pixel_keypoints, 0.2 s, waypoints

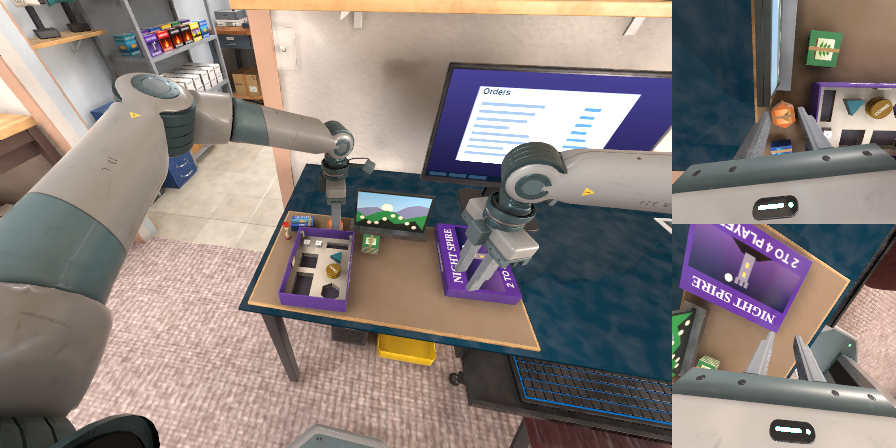R 282 111 558, 0 72 70, 17 69 -70, 36. L -1 -9 782, 0 71 70, 3 70 -71, 51. Base. Camera 588, 0 -71 -70

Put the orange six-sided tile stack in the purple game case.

R653519499 L498449508 B500500500
